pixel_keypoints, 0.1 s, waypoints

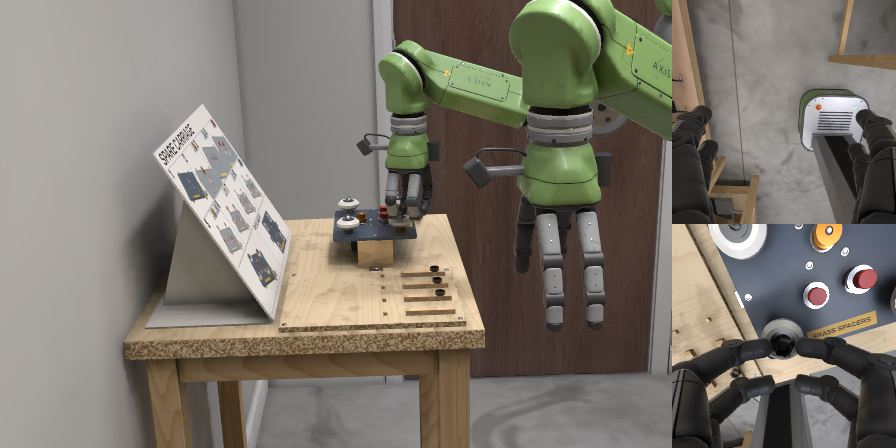R 128 -10 1469, 5 95 30, 33 -29 90, 18, tips 18 -17 131, 18 17 131, -18 16 130, -18 -16 130. L 219 63 857, 5 95 30, 1 -30 95, 126, tips 18 74 147, 18 -74 147, -18 -74 147, -18 74 147. Base. Camera 1336, -5 -95 -30

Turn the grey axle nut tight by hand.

R570388499571494503575487496t500506500i500495500m500495500r500504500 L720419499701556499735637499 B500500500
